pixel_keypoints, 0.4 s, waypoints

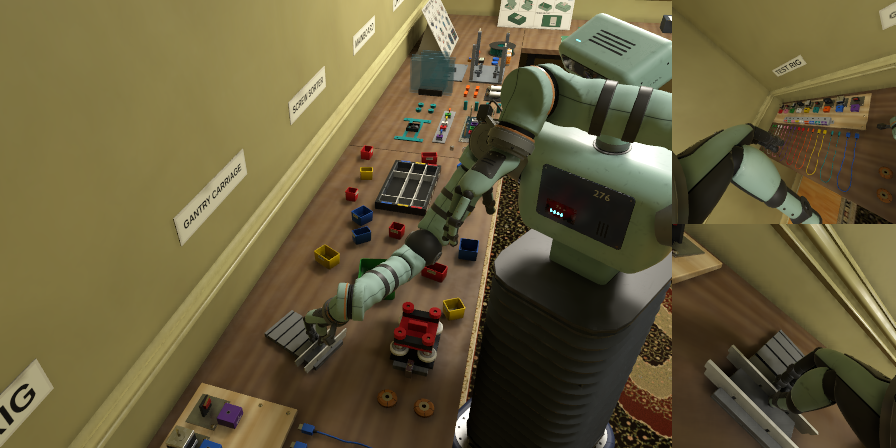R -43 277 1243, 4 81 59, -77 -35 54, 1, tips 13 32 106, 20 45 106, 6 46 106. L 202 -3 783, 5 81 59, 75 -42 51, 81, tips 13 10 103, 18 -89 104, 3 -90 105. Base. Camera 985, -4 -80 -59

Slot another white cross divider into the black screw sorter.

R478612493482668495479664492t501516495i499496498m499493497 L642390499653476500611517500 B500500500
